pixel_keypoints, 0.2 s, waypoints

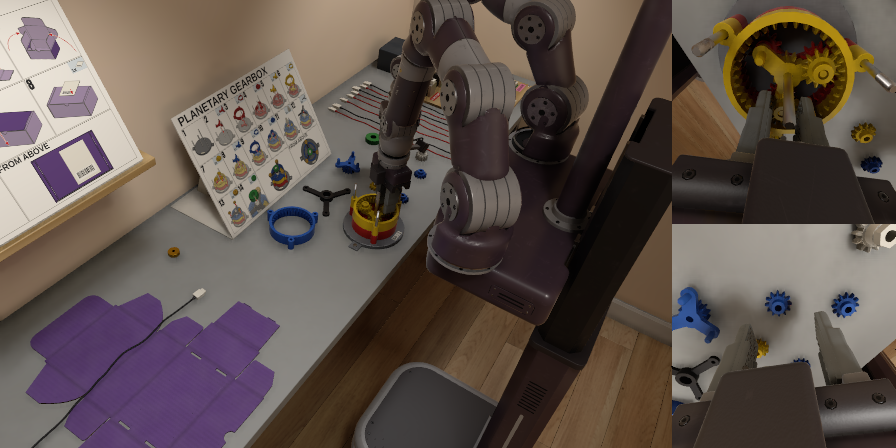R 153 -203 1522, -7 74 67, 99 -4 14, 56. L 116 -48 1372, -7 73 68, -45 -63 63, 25. Base. Camera 948, 7 -74 -67

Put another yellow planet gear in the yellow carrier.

R564322500543383500571382500 L555407500542458502554478499 B500500500
